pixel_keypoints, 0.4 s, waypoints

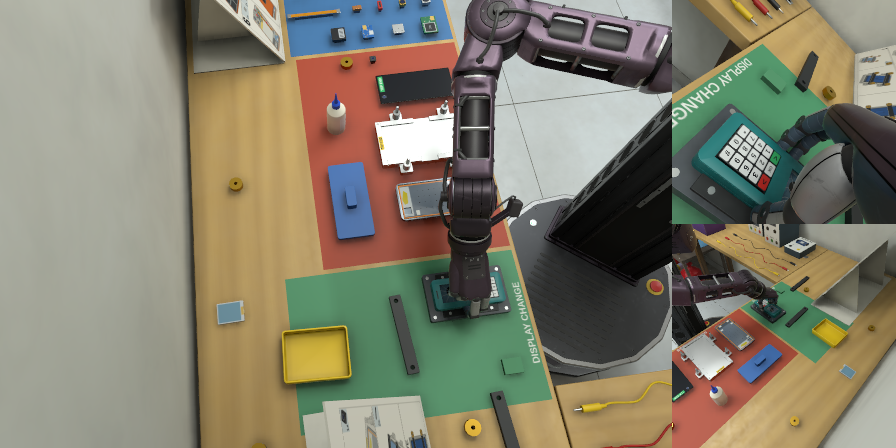R 225 113 893, 1 37 93, 13 92 -37, 45, tips 13 11 105, 21 69 105, 5 69 105, -8 35 48, -18 36 43. Base. Camera 901, -1 -37 -93

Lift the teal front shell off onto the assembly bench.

R650565491629575489635618495t504544483i498475495m499478493r499501499l500500500 B500500500
